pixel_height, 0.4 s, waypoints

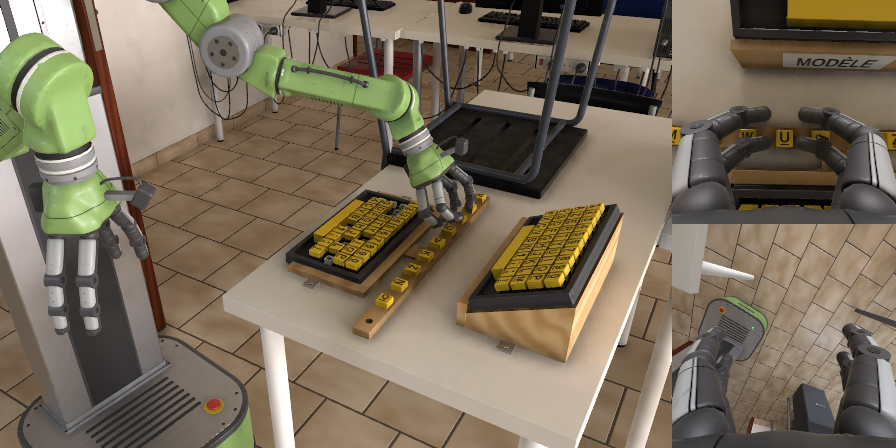R -297 443 621, 2 100 1, -11 1 -99, 126, tips 18 -74 147, 18 74 147, -18 74 147, -18 -74 147. L 206 602 1018, 48 83 -30, -54 0 -84, 26, tips 18 21 131, 18 -21 131, -18 -21 131, -18 21 131. Base. Camera 653, -2 51 86, 100 4 0

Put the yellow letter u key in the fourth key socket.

R103283210500500500500 L457224039499500500499t500499500i500500500m500500500r500500500 B500500500
